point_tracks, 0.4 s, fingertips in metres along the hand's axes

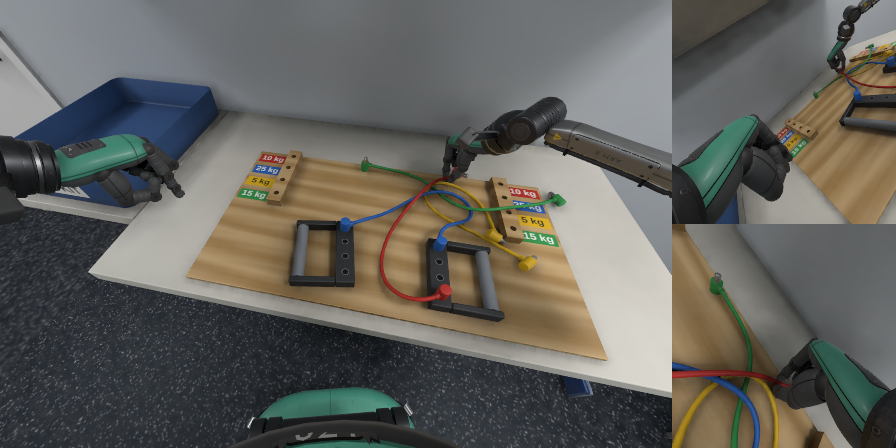R 272 -118 620, -1 62 78, -26 -76 60, 0, tips 15 34 125, 16 55 127, 7 44 74, -10 40 66, -22 39 59. L -260 -52 416, 27 40 88, -54 82 -20, 0, tips 21 -44 80, 18 -47 124, 6 -44 74, -10 -40 67, -23 -39 60. Base. Camera 437, 1 -62 -79
0: (468.8, 128.8, 0.526)
1: (449.9, 176.7, 0.614)
2: (445.6, 171.3, 0.626)
3 thumb: (0.015, 0.034, 0.125)
4 index: (0.016, 0.055, 0.127)
5 middle: (0.007, 0.044, 0.074)
6 ring: (-0.010, 0.040, 0.066)
7 little: (-0.022, 0.039, 0.059)
10: (93.4, 140.2, 0.311)
11: (170.3, 195.6, 0.414)
12: (178.5, 185.8, 0.418)
13 thumb: (0.021, -0.044, 0.080)
14 index: (0.018, -0.047, 0.124)
15 middle: (0.006, -0.044, 0.074)
16 ring: (-0.010, -0.040, 0.067)
17 little: (-0.023, -0.039, 0.060)
base: (0.000, 0.000, 0.000)

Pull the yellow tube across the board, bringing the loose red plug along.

0: (471.4, 122.4, 0.514)
1: (451.9, 172.2, 0.602)
2: (447.4, 166.8, 0.614)
3 thumb: (0.016, 0.052, 0.120)
4 index: (0.019, 0.037, 0.120)
5 middle: (0.007, 0.044, 0.072)
6 ring: (-0.010, 0.040, 0.064)
7 little: (-0.021, 0.039, 0.057)
10: (93.5, 140.2, 0.311)
11: (170.3, 195.6, 0.414)
12: (178.6, 185.8, 0.419)
13 thumb: (0.022, -0.044, 0.081)
14 index: (0.017, -0.048, 0.124)
